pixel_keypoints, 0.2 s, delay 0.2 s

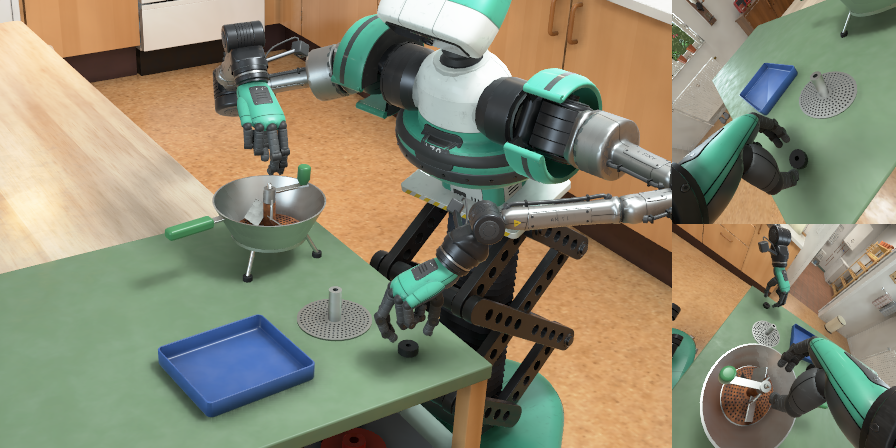R -115 -111 1969, -3 89 46, 38 44 -81, 41, tips 15 19 124, 24 75 126, 6 75 125, -10 40 66, -21 39 60. L 117 167 1776, -2 88 48, 98 -6 16, 43, tips 15 -18 124, 23 -76 125, 6 -75 125, -10 -41 60, -22 -40 55. Base. Camera 1034, 3 -88 -47

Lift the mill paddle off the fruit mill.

R434309500427393501440416499t500499500i500500500m500500500r500500499l500500500 L576551497593645498552651497t500501500i500500500m500499500r500500506l500501504 B500500500
